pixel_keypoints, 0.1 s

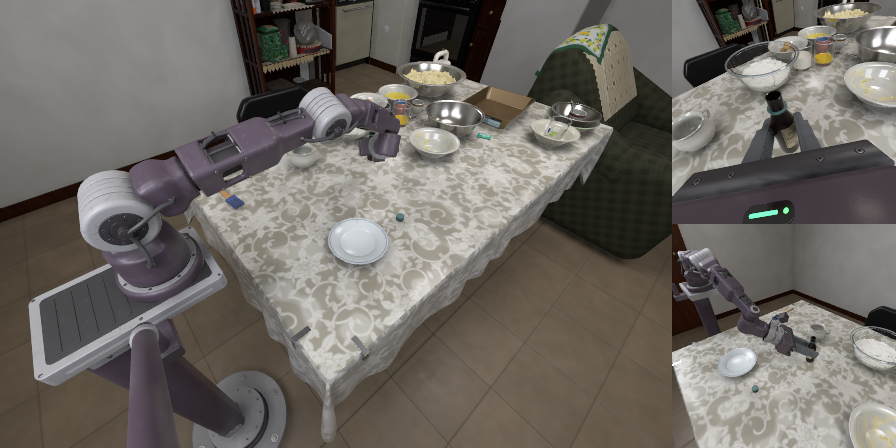R 118 -259 934, -3 -28 96, 100 -10 0, 32. Camera 1387, 0 -69 -73

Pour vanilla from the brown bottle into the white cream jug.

R526372510515378511526373511
